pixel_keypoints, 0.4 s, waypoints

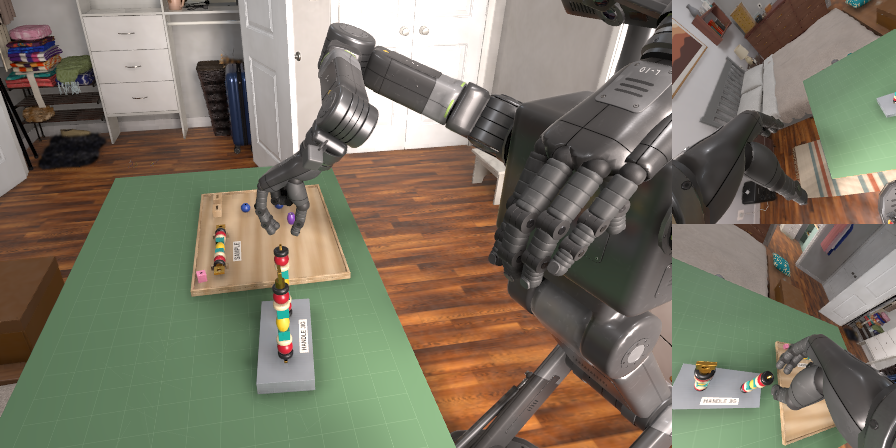R -88 4 819, 0 87 50, -96 -15 25, 24, tips 15 27 125, 24 67 126, 6 66 126, -10 40 66, -21 39 60. L 181 10 385, 1 86 51, 90 -22 36, 96, tips 15 12 123, 21 -106 124, 4 -106 125, -13 -107 122, -28 -104 102. Base. Camera 643, 0 -86 -51

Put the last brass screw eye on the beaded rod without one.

R451397674460486658447476668t499499500i500500500m500500500l501500500 L766291501 B500500500
